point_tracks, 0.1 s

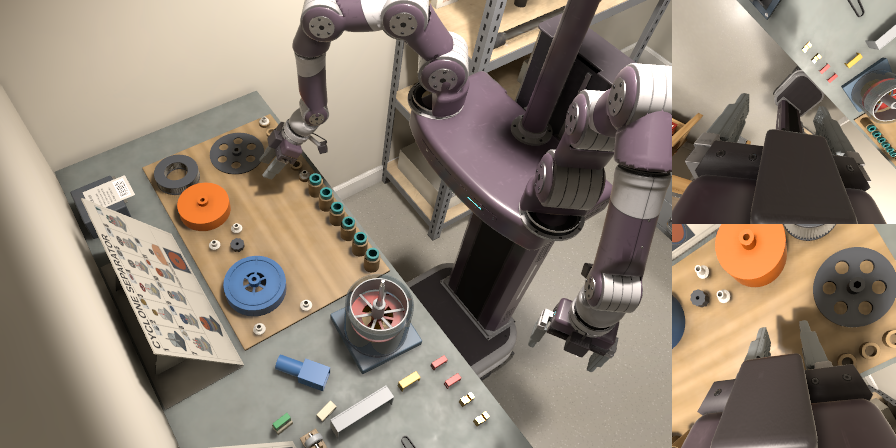R -180 -152 1576, -57 56 60, -21 -80 56, 44. L 403 223 1057, -1 57 82, -90 -36 24, 94. Base. Camera 1313, 1 -57 -82
0: (290.7, 135.9, 1.504)
1: (268.7, 174.7, 1.558)
2: (265.0, 156.5, 1.593)
10: (586.8, 319.1, 0.958)
11: (530.9, 335.7, 1.070)
12: (594.7, 362.4, 1.043)
base: (0.000, 0.000, 0.000)

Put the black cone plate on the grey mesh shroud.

0: (280.5, 127.0, 1.535)
1: (257.8, 163.7, 1.592)
2: (256.5, 145.8, 1.628)
10: (586.6, 318.9, 0.958)
11: (530.8, 335.6, 1.071)
12: (594.6, 362.3, 1.043)
